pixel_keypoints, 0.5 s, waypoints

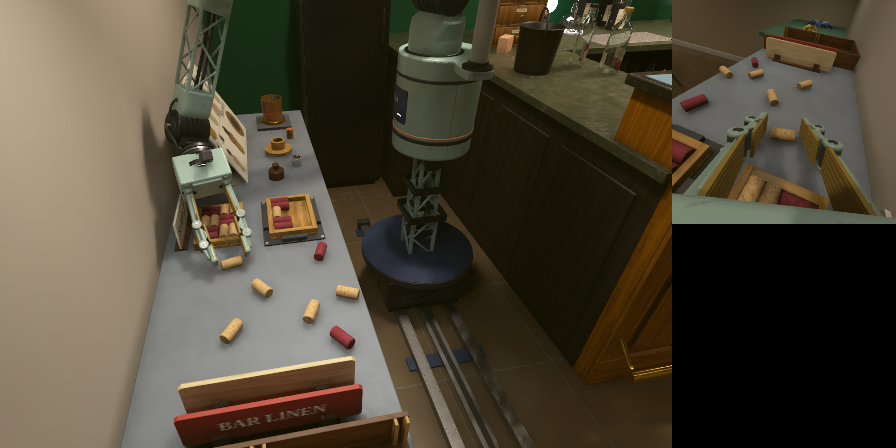R -239 56 928, 38 87 -32, -90 27 -36, 60. Base. Camera 625, -1 -81 -58

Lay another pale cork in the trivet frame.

R377468500406530497380542504 B500500500
